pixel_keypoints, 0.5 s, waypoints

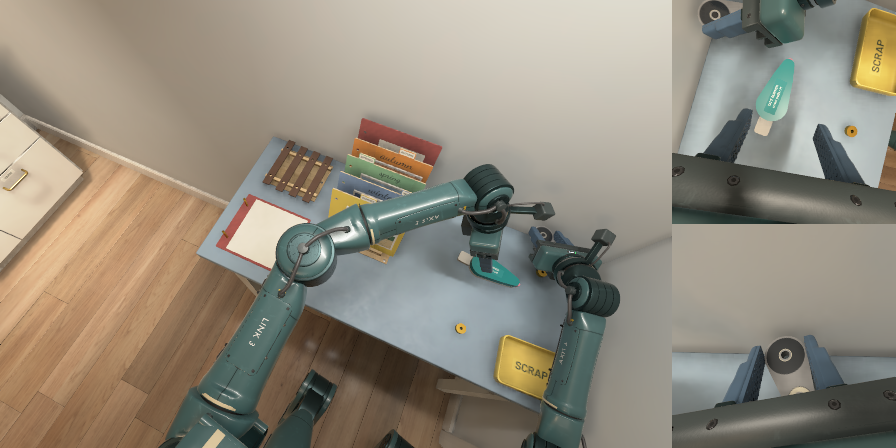R 483 25 767, 15 -49 86, 98 18 -7, 44. L 317 55 686, 38 53 76, -36 84 -41, 68. Base. Camera 1567, 2 -41 -91

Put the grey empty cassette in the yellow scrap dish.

R730561500695512500720517501 L650491500648567501655511500 B495532459
